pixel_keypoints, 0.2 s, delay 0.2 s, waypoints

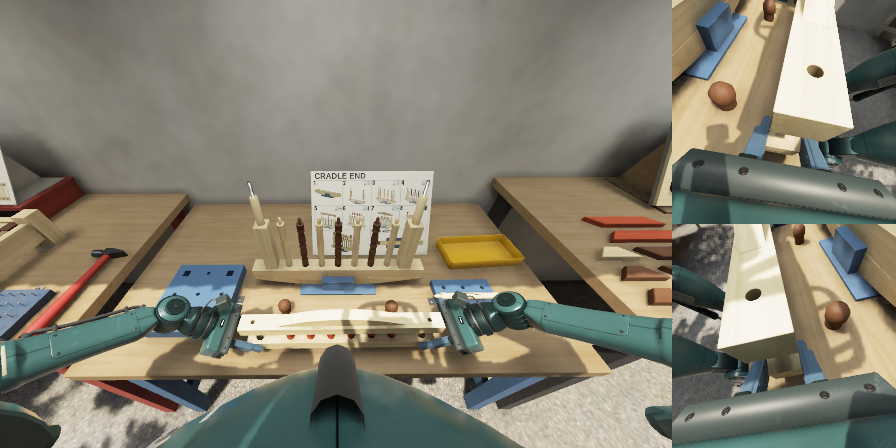R 219 285 569, -77 48 42, -1 -67 75, 36. L -192 290 567, 77 47 43, 1 67 -74, 36. Base. Head 0 42. Camera 639, 0 -75 -67

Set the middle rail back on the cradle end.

R641628440591658467588645422 L368632439418661467420648422 B500500500 E499500
